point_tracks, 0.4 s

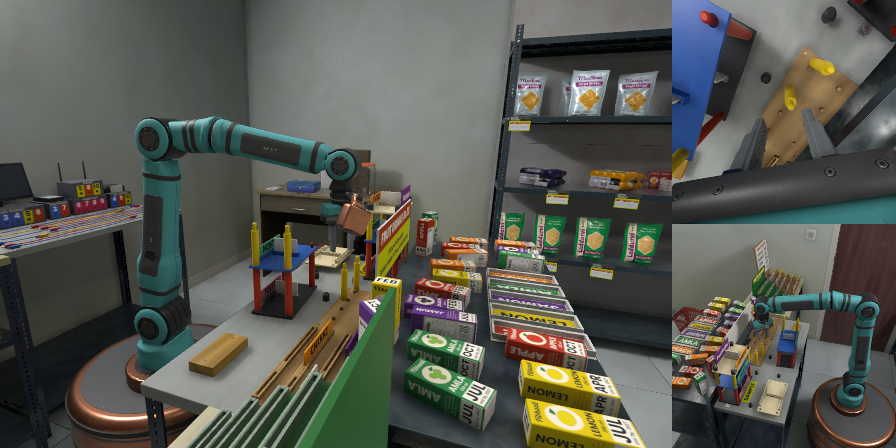R 16 62 1001, -2 97 24, 91 -8 41, 42. Base. Camera 458, 1 -97 -24
0: (341.7, 202.6, 0.973)
1: (330.3, 246.6, 0.989)
2: (350.7, 244.3, 1.014)
base: (0.000, 0.000, 0.000)

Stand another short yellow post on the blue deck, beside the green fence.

0: (344.8, 208.6, 0.979)
1: (333.7, 252.2, 0.995)
2: (353.8, 249.6, 1.020)
